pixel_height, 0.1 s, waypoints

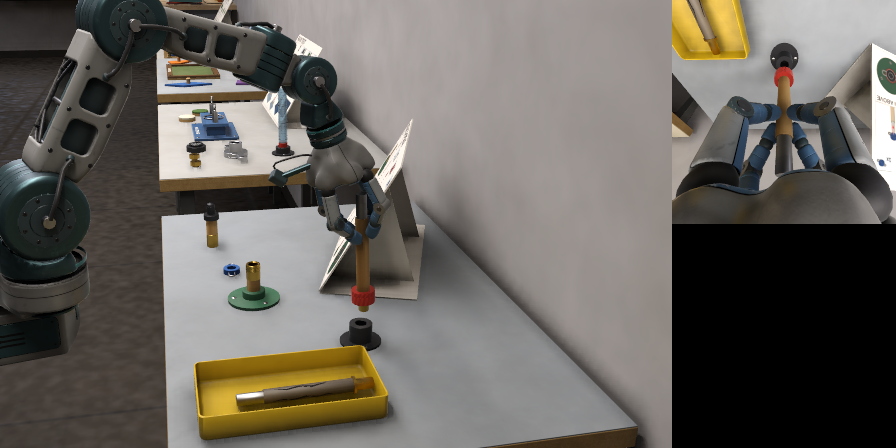R 46 435 1154, 33 94 7, 51 -23 83, 18, tips 0 -18 156, 18 0 156, 0 18 156, -18 0 156. Base. Camera 642, 0 35 94, 100 -1 0

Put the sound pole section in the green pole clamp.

R357203249500500500485t500511495i483500491m500482490r515500492 B500500500
